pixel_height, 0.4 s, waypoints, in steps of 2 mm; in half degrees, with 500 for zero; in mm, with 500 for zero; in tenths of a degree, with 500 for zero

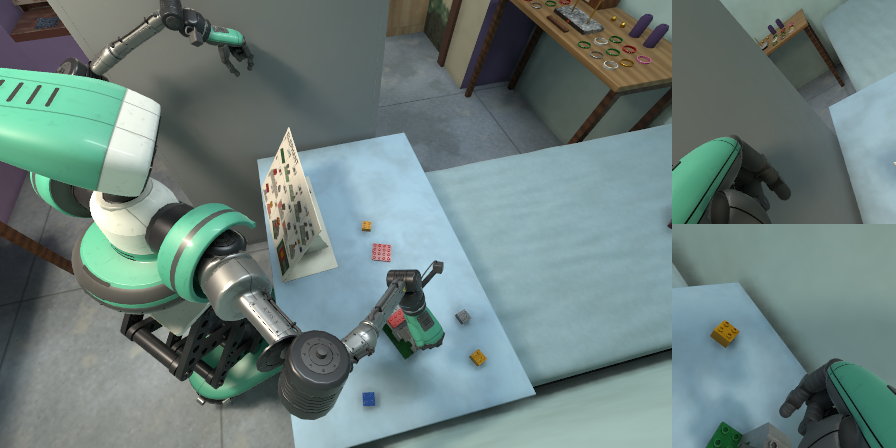R 212 876 195, 0 100 0, 59 0 -81, 24, tips 15 20 124, 15 74 125, 7 44 74, -10 40 66, -22 39 59. L -295 545 895, 9 99 7, -87 11 -48, 14, tips 15 -27 124, 15 -67 125, 7 -43 74, -10 -40 66, -21 -39 60. Base. Camera 1697, -2 85 53, 100 3 0

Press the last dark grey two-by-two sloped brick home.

R422334406500500500500t500500500i500499500m500500499r500500500l500500500 L242068576500501501499t500500500i500500500m500500500r500500499l500500500 B501500500
